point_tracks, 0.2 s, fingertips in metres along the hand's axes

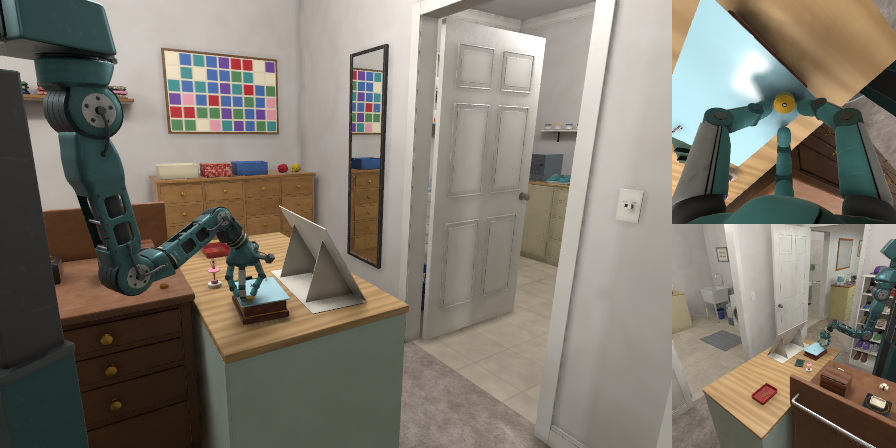R -267 203 1152, -1 97 23, -80 13 -58, 34, tips 0 -25 152, 23 13 153, -22 12 153. Base. Camera 545, 1 -97 -23
0: (242.1, 253.2, 1.125)
1: (252.6, 290.2, 1.168)
2: (235.2, 294.6, 1.137)
3 thumb: (0.000, -0.025, 0.152)
4 index: (0.023, 0.013, 0.153)
5 middle: (-0.022, 0.012, 0.153)
base: (0.000, 0.000, 0.000)

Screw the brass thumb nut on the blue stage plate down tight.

0: (242.9, 255.2, 1.111)
1: (253.2, 292.7, 1.153)
2: (236.2, 297.0, 1.123)
3 thumb: (0.000, -0.026, 0.152)
4 index: (0.021, 0.012, 0.152)
5 middle: (-0.021, 0.012, 0.152)
base: (0.000, 0.000, 0.001)
